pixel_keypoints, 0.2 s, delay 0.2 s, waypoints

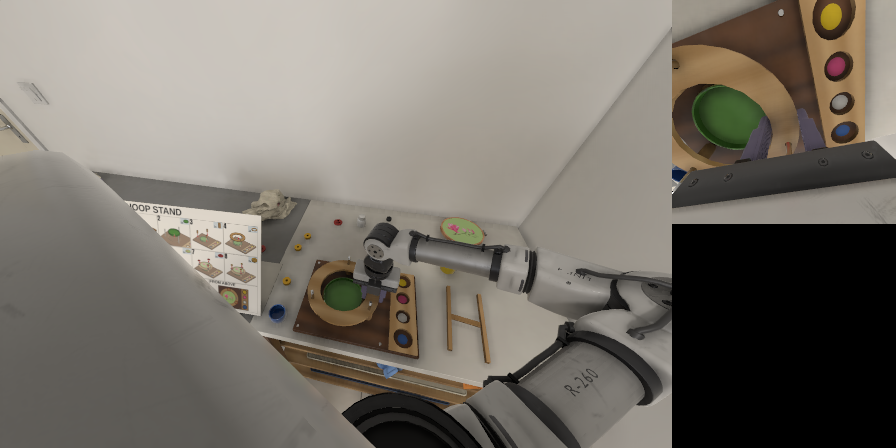R 105 203 637, 2 74 67, 96 18 -22, 37. Base. Camera 650, 0 -73 -68

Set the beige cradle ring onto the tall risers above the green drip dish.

R540567499523600502549609497 B499500500
